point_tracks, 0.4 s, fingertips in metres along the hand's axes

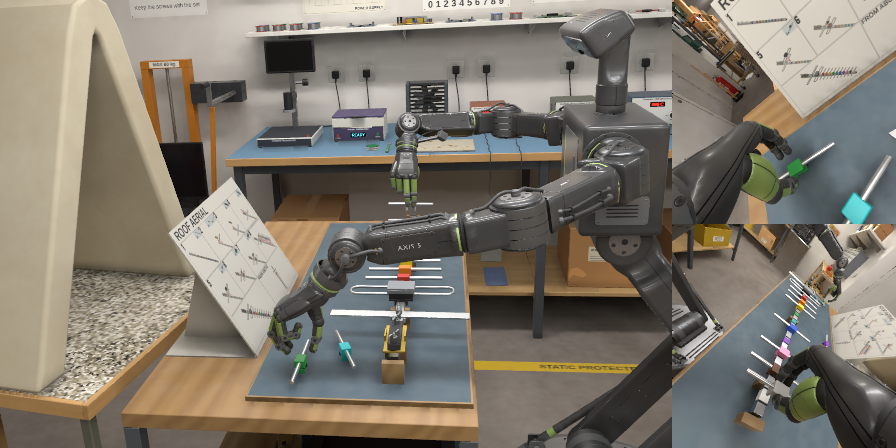R 214 -66 2006, 5 95 30, -17 31 -94, 14, tips 15 33 124, 23 62 125, 6 63 125, -10 43 56, -22 42 51. L -67 226 1316, 6 95 32, 99 -1 -17, 32, tips 14 -23 125, 24 -70 126, 6 -71 126, -10 -41 66, -21 -39 60. Base. Camera 683, -5 -95 -31
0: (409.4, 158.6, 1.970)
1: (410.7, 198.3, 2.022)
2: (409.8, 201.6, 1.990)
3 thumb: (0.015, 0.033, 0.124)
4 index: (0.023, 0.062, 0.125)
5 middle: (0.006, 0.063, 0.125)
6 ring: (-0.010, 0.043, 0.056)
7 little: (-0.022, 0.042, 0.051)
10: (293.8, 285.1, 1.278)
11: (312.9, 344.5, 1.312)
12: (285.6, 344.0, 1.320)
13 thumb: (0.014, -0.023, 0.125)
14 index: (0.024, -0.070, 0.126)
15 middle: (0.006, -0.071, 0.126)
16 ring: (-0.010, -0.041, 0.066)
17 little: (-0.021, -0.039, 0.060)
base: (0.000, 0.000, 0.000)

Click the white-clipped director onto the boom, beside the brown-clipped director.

0: (410.2, 163.2, 1.977)
1: (411.6, 203.2, 2.023)
2: (411.3, 205.3, 2.004)
3 thumb: (0.018, 0.058, 0.115)
4 index: (0.022, 0.049, 0.120)
5 middle: (0.006, 0.052, 0.120)
10: (293.7, 285.3, 1.280)
11: (312.4, 344.8, 1.313)
12: (285.2, 344.1, 1.322)
13 thumb: (0.015, -0.023, 0.125)
14 index: (0.024, -0.070, 0.125)
17 little: (-0.021, -0.039, 0.059)
